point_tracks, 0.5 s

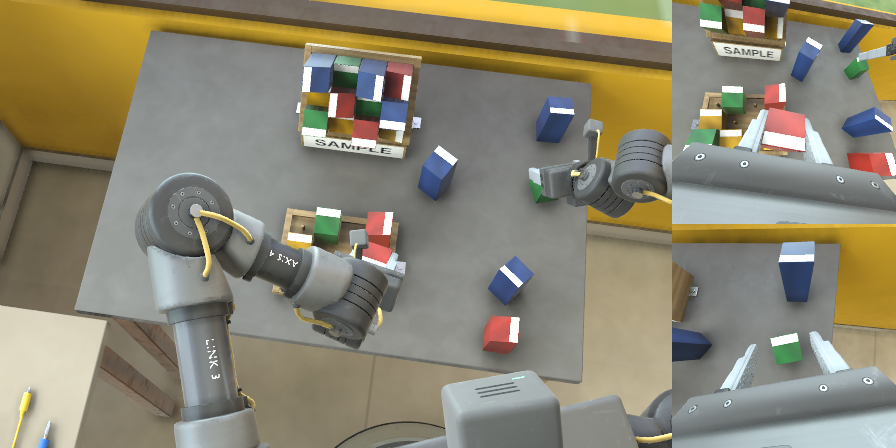R 391 -95 1405, -10 -20 98, 98 -17 6, 70. L 65 51 1271, 25 -36 90, 94 32 -14, 43. Base. Camera 1366, 0 -37 -93
0: (582.4, 179.0, 1.288)
1: (530.6, 173.8, 1.402)
2: (579.6, 165.2, 1.408)
10: (358.5, 287.3, 1.163)
11: (394.2, 261.2, 1.266)
12: (356.8, 248.4, 1.275)
base: (0.000, 0.000, 0.000)

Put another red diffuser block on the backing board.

0: (582.3, 179.0, 1.288)
1: (530.5, 173.8, 1.402)
2: (579.6, 165.1, 1.408)
10: (338.5, 290.2, 1.193)
11: (359.9, 258.0, 1.302)
12: (332.0, 254.1, 1.304)
